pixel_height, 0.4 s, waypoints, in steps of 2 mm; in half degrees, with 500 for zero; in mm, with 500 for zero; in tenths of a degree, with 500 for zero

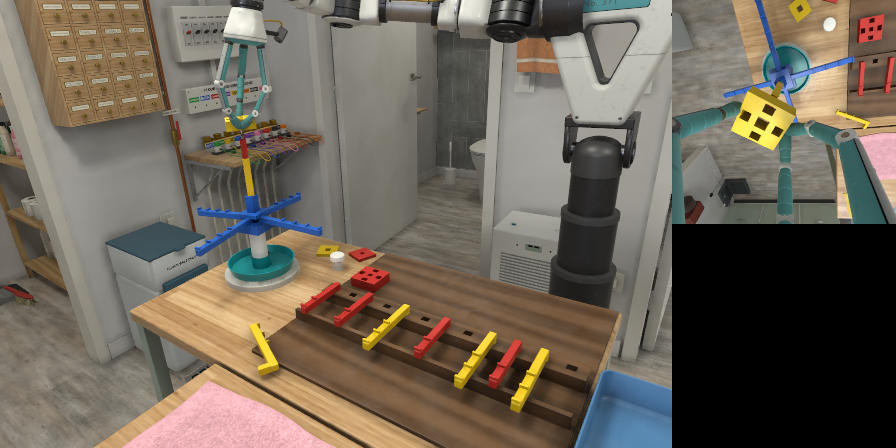R -198 141 906, -20 98 -5, 23 0 -97, 35, tips 0 -62 199, 5 3 199, -2 3 200. Base. Camera 1339, -3 38 93, 100 7 0

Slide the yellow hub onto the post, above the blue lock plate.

R246166555500500500520t500532498i467480481m535478479 B500500500
